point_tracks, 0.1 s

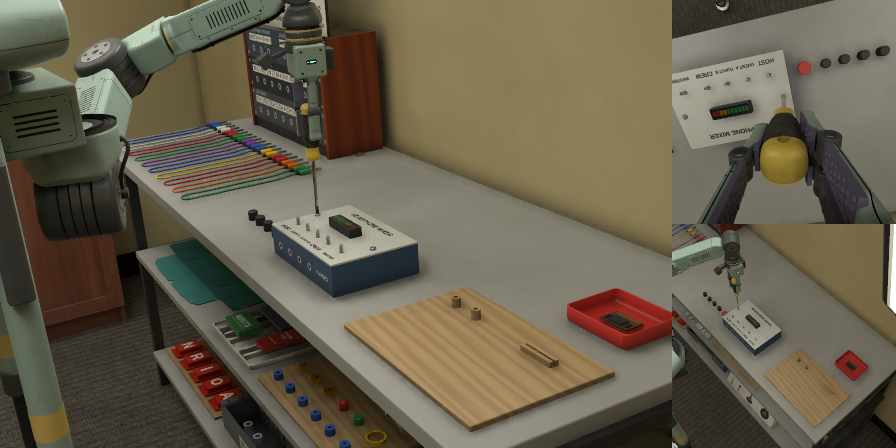R -42 -171 1511, 8 94 34, -26 -31 92, 30. Base. Camera 576, -8 -94 -34
0: (305.0, 57.9, 1.470)
1: (314.5, 129.2, 1.488)
2: (307.8, 123.4, 1.534)
base: (0.000, 0.000, 0.000)

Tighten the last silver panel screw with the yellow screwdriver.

0: (304.3, 56.7, 1.471)
1: (317.4, 126.5, 1.496)
2: (304.0, 123.6, 1.526)
